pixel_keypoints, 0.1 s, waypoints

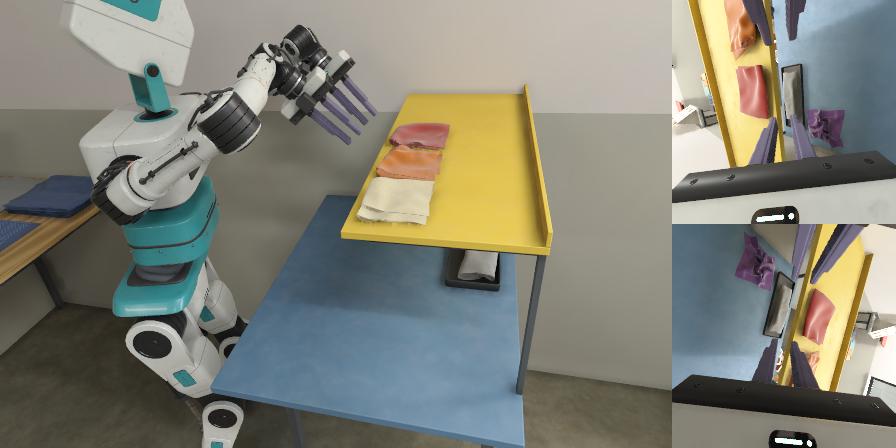R 37 -216 1151, 74 54 41, 67 -57 -47, 24. L 85 -285 1264, 70 70 18, -67 54 51, 24. Base. Camera 841, -9 -85 -52

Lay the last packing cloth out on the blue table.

R477323497505382499519365500 L502292501525352507537336508 B500500500
